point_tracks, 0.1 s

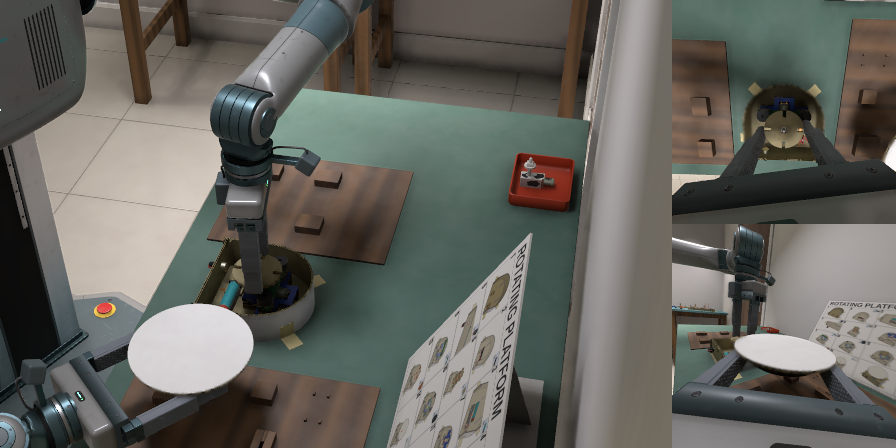R -183 170 1384, 82 -37 43, 57 51 -65, 114. L -114 61 1562, 2 78 63, -6 63 -78, 70. Base. Camera 1093, -2 -78 -63
0: (106.0, 397.3, 1.332)
1: (167.3, 326.1, 1.427)
2: (218.0, 387.8, 1.340)
10: (250.1, 199.4, 1.486)
11: (252.2, 286.2, 1.527)
12: (259.5, 245.2, 1.597)
base: (0.000, 0.000, 0.000)

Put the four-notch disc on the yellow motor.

0: (105.9, 397.5, 1.332)
1: (167.6, 326.9, 1.427)
2: (217.4, 387.3, 1.341)
10: (250.5, 200.1, 1.488)
11: (251.6, 290.1, 1.523)
12: (260.0, 243.6, 1.603)
